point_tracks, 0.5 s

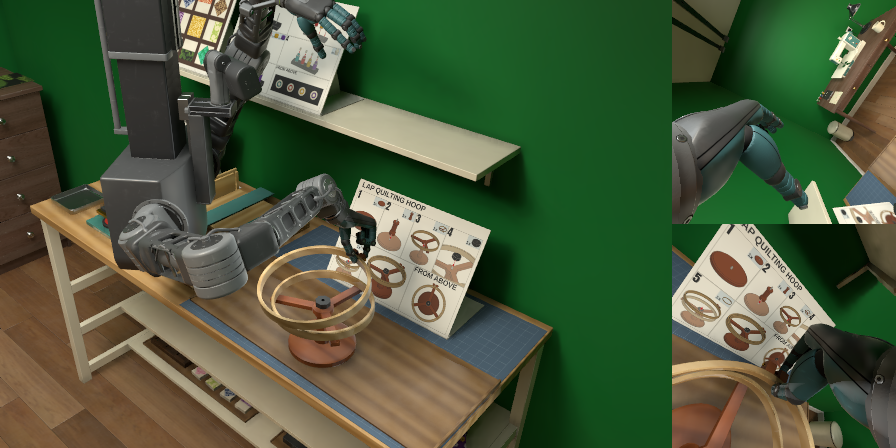R 60 75 1566, 15 93 34, 79 -32 53, 10, tips 16 28 124, 16 60 125, 7 45 63, -10 43 56. L 1 -354 1308, 54 72 43, -53 -10 84, 96, tips 15 12 123, 21 -106 124, 4 -106 125, -13 -107 122. Base. Camera 1098, 3 -86 -51
0: (352.9, 207.8, 1.525)
1: (355.0, 256.1, 1.558)
2: (364.4, 251.9, 1.574)
3: (0.016, 0.028, 0.124)
4: (0.016, 0.060, 0.125)
5: (0.007, 0.045, 0.063)
6: (-0.010, 0.043, 0.056)
10: (302.3, -2.7, 1.257)
11: (320.9, 52.5, 1.356)
12: (351.4, 44.9, 1.259)
13: (0.015, 0.012, 0.123)
14: (0.021, -0.106, 0.124)
15: (0.004, -0.106, 0.125)
16: (-0.013, -0.107, 0.122)
base: (0.000, 0.000, 0.000)

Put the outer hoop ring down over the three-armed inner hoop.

0: (354.3, 215.4, 1.538)
1: (358.3, 262.2, 1.574)
2: (364.4, 259.2, 1.585)
3: (0.017, 0.060, 0.111)
4: (0.021, 0.031, 0.111)
10: (302.3, -2.8, 1.256)
11: (320.9, 52.4, 1.356)
12: (351.4, 44.9, 1.259)
